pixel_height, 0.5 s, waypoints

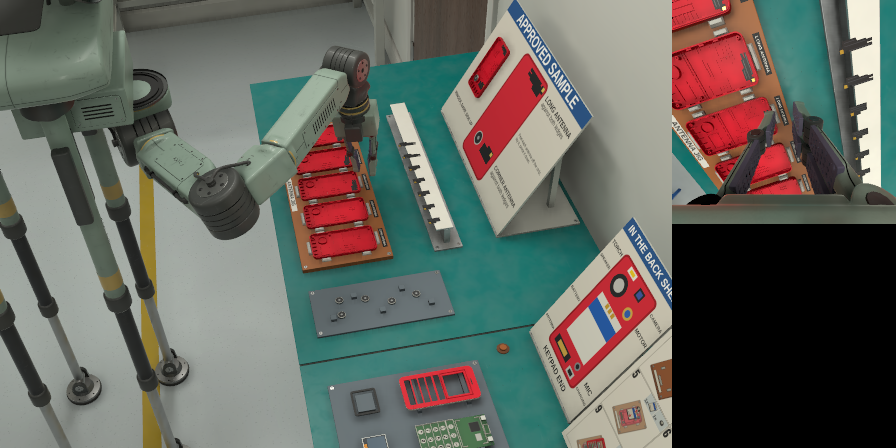R -2 1142 1352, 11 99 5, 99 -10 -14, 22. Base. Camera 1203, -4 70 72, 100 5 0

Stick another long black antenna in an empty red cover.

R379145077517564499500 B500500500
